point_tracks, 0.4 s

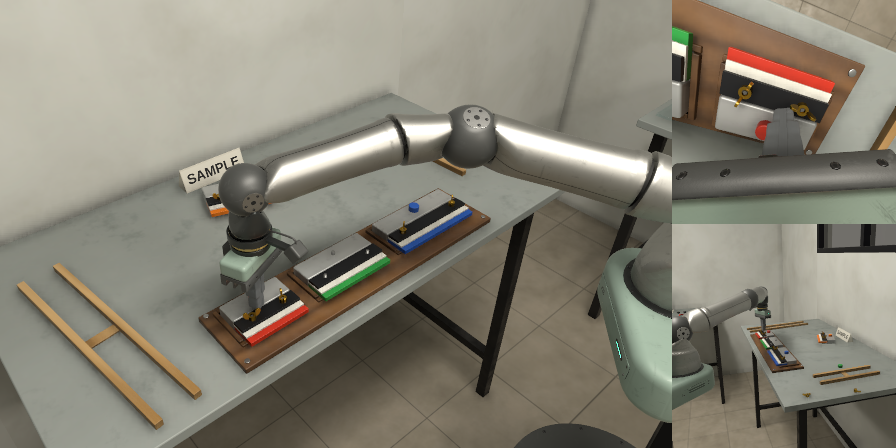R -134 127 995, -1 79 61, -43 54 -72, 0. Camera 768, 0 -79 -61
0: (249.9, 243.7, 0.921)
1: (258.4, 295.2, 1.002)
2: (252.1, 302.8, 0.987)

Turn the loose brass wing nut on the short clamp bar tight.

0: (258.8, 252.6, 0.904)
1: (267.2, 304.2, 0.985)
2: (260.9, 312.1, 0.970)
